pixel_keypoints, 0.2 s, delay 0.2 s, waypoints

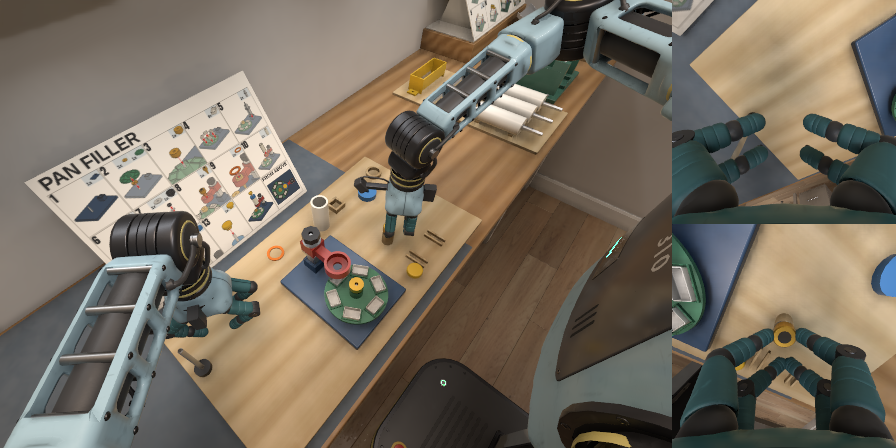R 128 6 678, 4 61 79, 15 -79 60, 19, tips 19 -17 130, 19 19 131, -19 7 131, -19 -4 131. L -183 155 530, 3 61 79, 97 -22 13, 32, tips 19 24 109, 19 -24 109, -19 -24 109, -19 24 109. Base. Camera 608, -3 -61 -79

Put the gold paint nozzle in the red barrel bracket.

R568401387560482409560467398t500510497i500484494m500484492r500515492 L358591500404635500368649499t500500500i500500500m500500500r500500500 B500500500
